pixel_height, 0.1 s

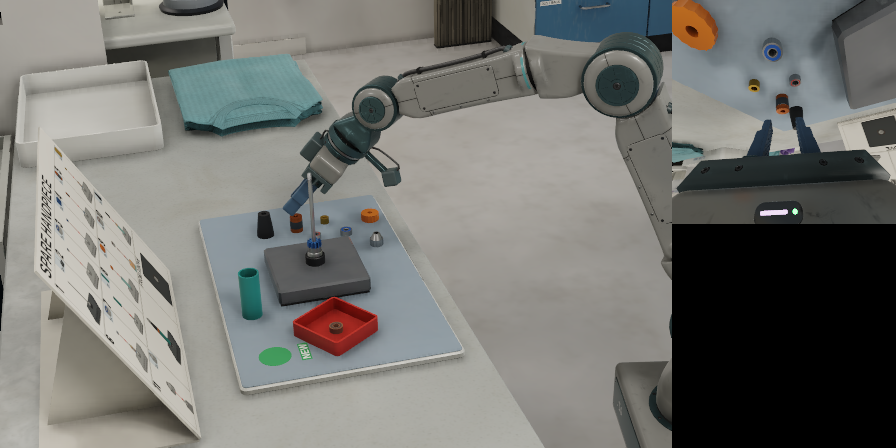R -104 786 1581, -62 77 16, -26 0 -97, 33. Base. Camera 852, -2 47 88, 100 5 0

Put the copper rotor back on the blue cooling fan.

R295212043 B500500500
